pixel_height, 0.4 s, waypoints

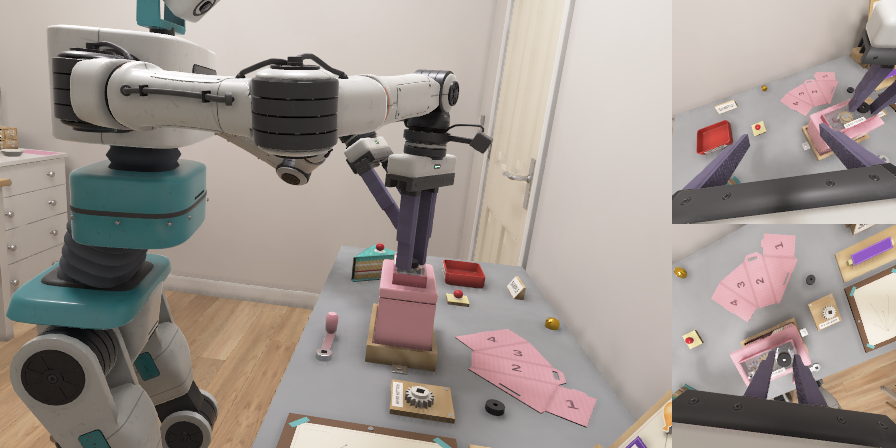R 140 234 757, 0 100 0, -65 0 -76, 33. L 159 203 944, 59 76 -25, -38 0 -92, 128. Base. Camera 396, 2 24 97, 100 -8 0

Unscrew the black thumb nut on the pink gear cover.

R411258161500602500500 L408214193 B500500500
